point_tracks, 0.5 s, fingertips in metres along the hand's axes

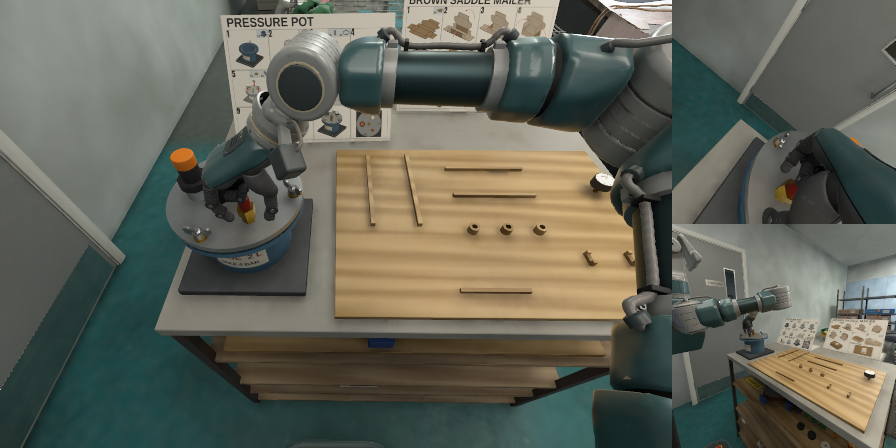R -130 -15 458, 1 62 79, -100 4 -2, 28, tips 15 16 124, 15 75 125, 6 44 75, -10 40 66, -22 39 59. Base. Head 0 52. Camera 540, 0 -62 -79
0: (222.7, 147.1, 0.363)
1: (262.8, 212.5, 0.458)
2: (230.1, 213.6, 0.457)
3 thumb: (0.015, 0.016, 0.124)
4 index: (0.015, 0.075, 0.125)
5 middle: (0.006, 0.044, 0.075)
6 ring: (-0.010, 0.040, 0.066)
7 little: (-0.022, 0.039, 0.059)
base: (0.000, 0.000, 0.000)
head: (0.000, 0.901)

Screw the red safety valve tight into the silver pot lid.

0: (220.3, 140.8, 0.378)
1: (259.7, 205.4, 0.473)
2: (227.4, 206.5, 0.472)
3 thumb: (0.015, 0.017, 0.125)
4 index: (0.015, 0.077, 0.125)
7 little: (-0.021, 0.039, 0.059)
base: (0.001, 0.000, 0.000)
